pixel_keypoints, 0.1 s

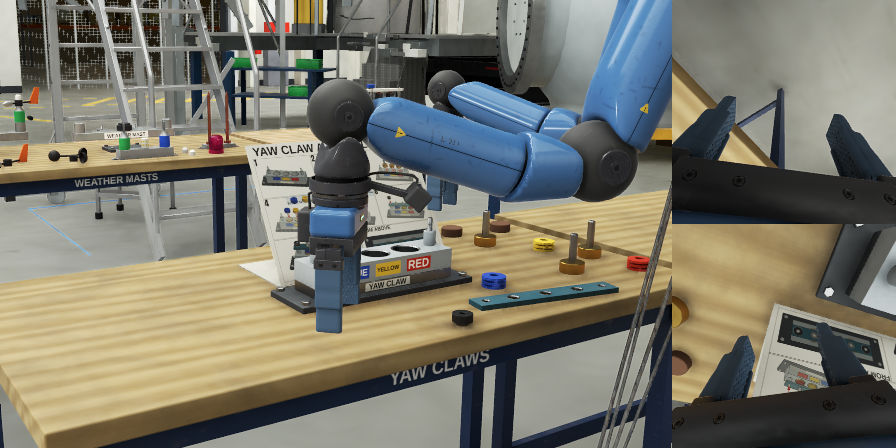R 214 -45 1722, -1 98 22, -51 18 -84, 65. L 3 96 989, -1 97 22, -21 22 -95, 94. Base. Camera 463, 1 -97 -22

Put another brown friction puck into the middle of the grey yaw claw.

R618373525624454525607464526 L503471500 B500500500
